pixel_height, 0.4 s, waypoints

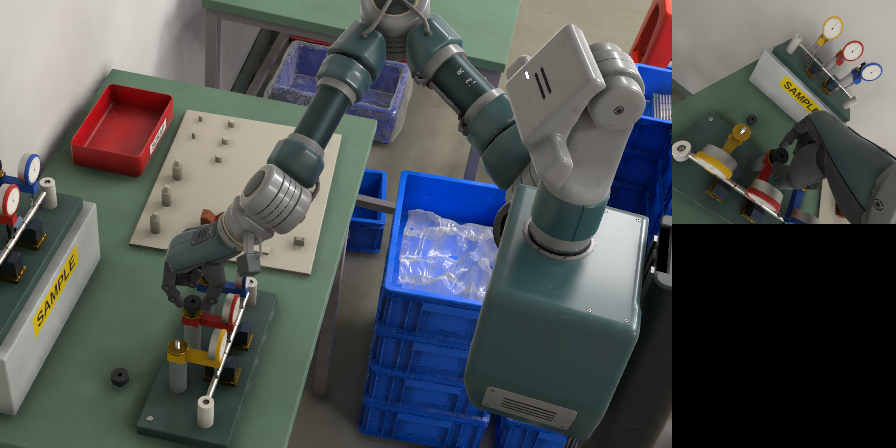R -100 1055 992, 0 100 0, -100 0 8, 10, tips 15 29 124, 16 65 125, 6 43 71, -10 40 64, -21 39 57. Base. Camera 1183, 6 67 74, 100 -10 0

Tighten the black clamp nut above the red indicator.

R192300127499593500490t502521493i503480493m500500495r500500495l500500497 B500499500
